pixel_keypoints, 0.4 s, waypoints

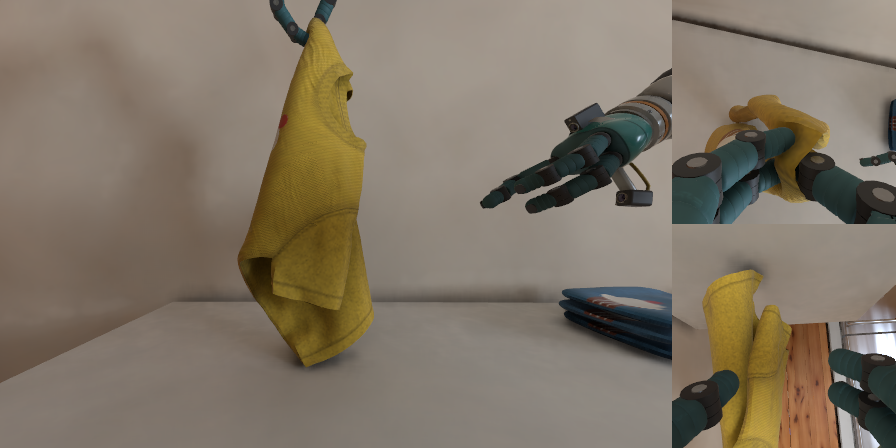R 204 -32 312, -87 50 0, -1 -1 -100, 55, tips 0 -37 145, 12 36 146, -12 36 146. L -38 -269 386, 20 92 35, 97 -23 6, 0, tips 0 6 145, 12 -1 146, -12 -5 147. Base. Head 0 0. Camera 989, 0 -100 0

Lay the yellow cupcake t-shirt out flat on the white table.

R716409655626468605656460661t500505500i500495500m500495500 L451100500479215500465219500t500469479i500523486m500526484 B500500500
